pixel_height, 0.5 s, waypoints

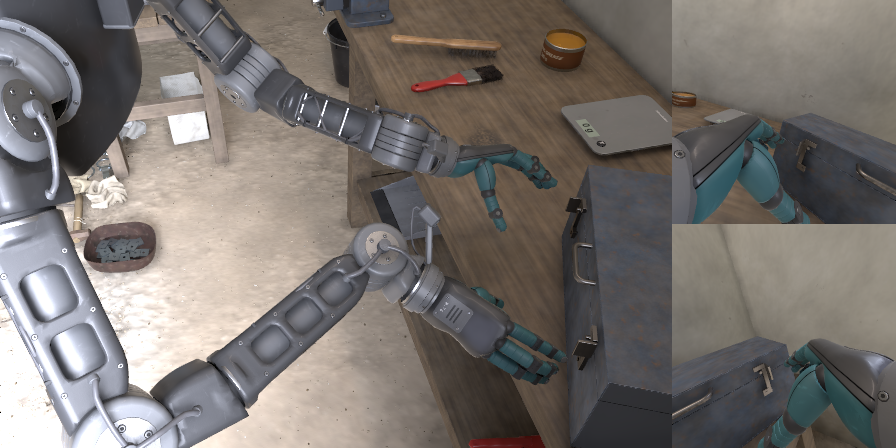R 243 676 467, 76 62 20, 40 -21 -89, 96, tips 15 -12 123, 22 106 124, 4 106 125, -13 107 122. L 296 678 711, 61 60 -52, -74 20 -64, 96, tips 15 11 123, 22 -105 125, 4 -106 125, -13 -107 122. Base. Camera 812, 0 71 70, 100 0 0

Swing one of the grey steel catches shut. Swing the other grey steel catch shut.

R462314155500500500500t500500500i500500500m500500500r500500500 L473182151500500500500t500501500i499499500m500500500r500500500 B500500500
